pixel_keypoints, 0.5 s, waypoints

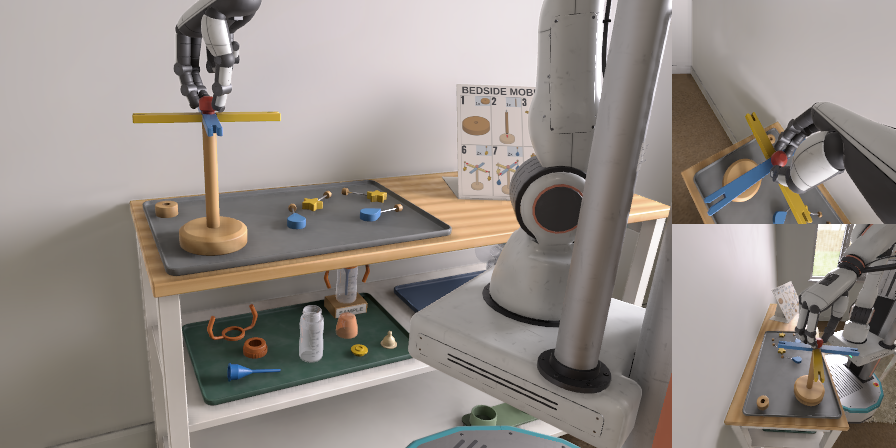R -219 -217 950, -4 93 36, -77 -26 58, 25, tips 21 42 177, 34 89 178, 9 88 178, -14 57 94, -30 56 85. Camera 431, 4 -93 -36

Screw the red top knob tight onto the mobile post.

R369200501377312507368309495t505543483i497480493m499482492r500500493l501501494
